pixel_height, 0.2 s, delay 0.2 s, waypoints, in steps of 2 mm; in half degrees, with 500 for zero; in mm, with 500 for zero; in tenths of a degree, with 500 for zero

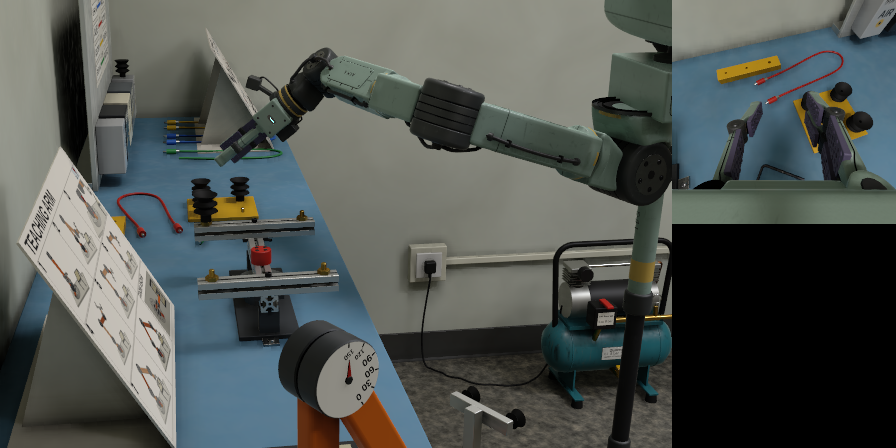R -199 451 1772, -76 64 12, 16 0 99, 56. Base. Camera 1452, 0 32 95, 100 -1 0

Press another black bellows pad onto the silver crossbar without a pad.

R236149492500502500500 B501500500
